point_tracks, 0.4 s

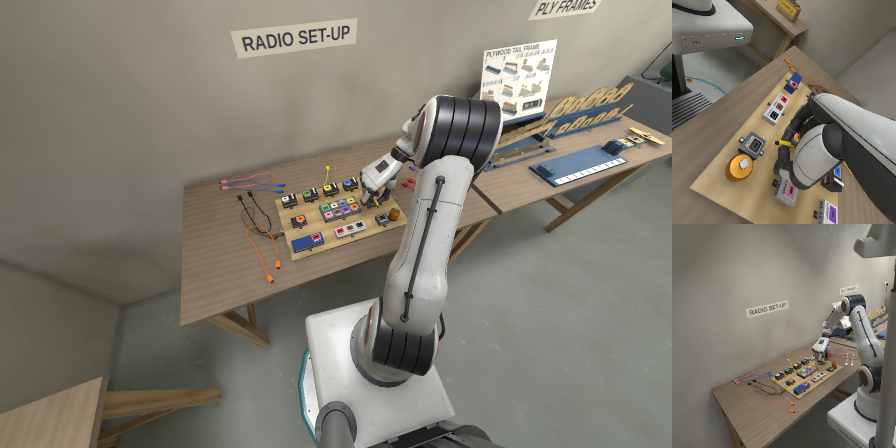R 150 -73 863, 2 61 79, -91 34 -24, 0, tips 24 54 154, 26 78 156, 9 64 89, -14 61 79, -31 59 72. Base. Camera 715, 0 -58 -81
0: (378.3, 180.3, 0.768)
1: (376.3, 203.2, 0.865)
2: (371.8, 204.8, 0.861)
3: (0.024, 0.054, 0.154)
4: (0.026, 0.078, 0.156)
5: (0.009, 0.064, 0.089)
6: (-0.014, 0.061, 0.079)
7: (-0.031, 0.059, 0.072)
base: (0.000, 0.000, 0.000)

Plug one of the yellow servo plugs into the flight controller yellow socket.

0: (380.7, 170.7, 0.748)
1: (379.2, 196.2, 0.842)
2: (374.6, 197.8, 0.838)
3: (0.025, 0.061, 0.151)
4: (0.027, 0.073, 0.153)
6: (-0.014, 0.060, 0.079)
7: (-0.030, 0.059, 0.072)
